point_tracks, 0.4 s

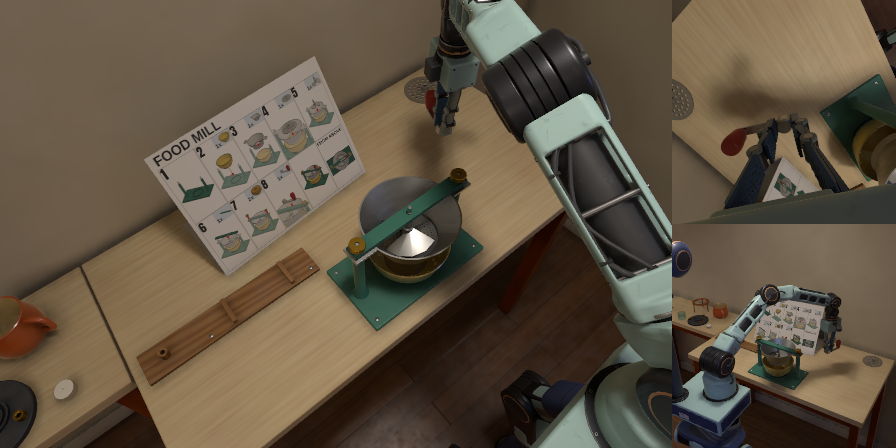R 233 -222 971, 7 56 83, 26 79 -56, 23. Base. Camera 850, -8 -57 -82
0: (449.6, 75.0, 0.872)
1: (438.2, 114.5, 0.983)
2: (446.0, 127.6, 0.959)
base: (0.000, 0.000, 0.000)

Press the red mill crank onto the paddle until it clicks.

0: (442.7, 79.1, 0.789)
1: (435.6, 125.5, 0.894)
2: (435.3, 132.7, 0.883)
